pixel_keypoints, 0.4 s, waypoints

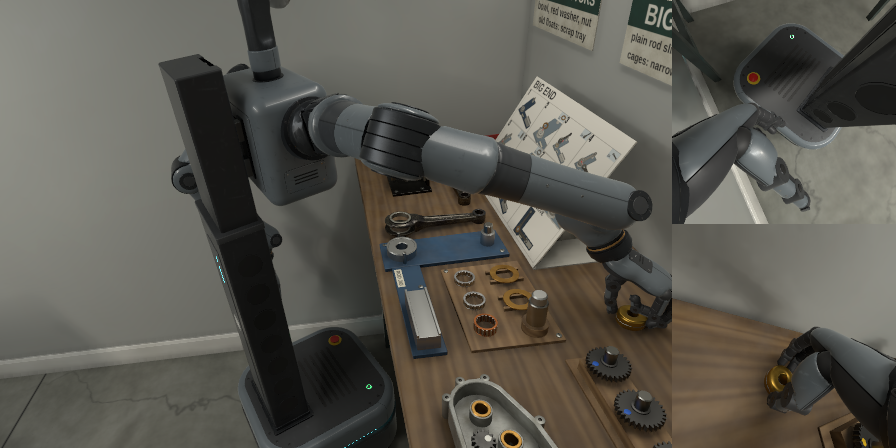R 515 151 795, 11 84 54, 85 20 -49, 41, tips 17 15 124, 26 73 125, 6 73 125, -13 40 66. L -267 257 1566, -56 83 7, -81 -53 -25, 96, tips 17 13 122, 29 -106 123, 6 -107 125, -18 -107 121. Base. Camera 1501, -12 -83 -54

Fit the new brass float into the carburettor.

R814539494781618489811629500t501519497i500493499m500493497r500500496 B500500500
